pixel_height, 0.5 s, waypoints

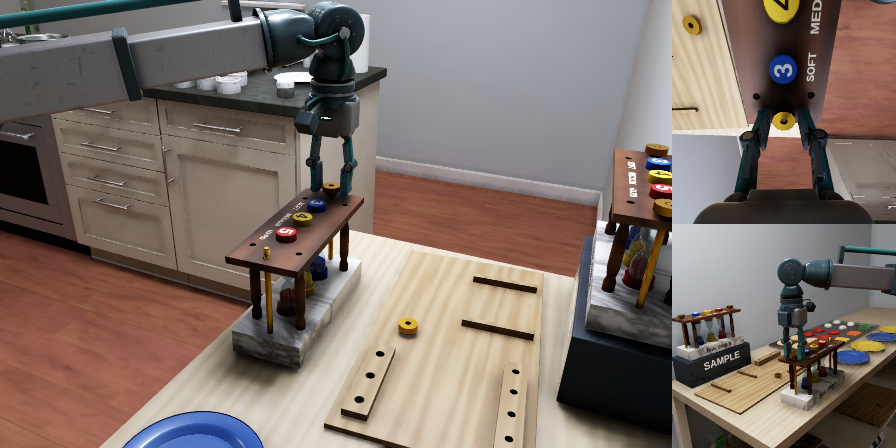R -3 317 811, 0 100 1, -94 -1 34, 35. Base. Camera 488, 1 43 90, 100 -1 0

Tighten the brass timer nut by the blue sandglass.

R330182172501343500500 B499500500
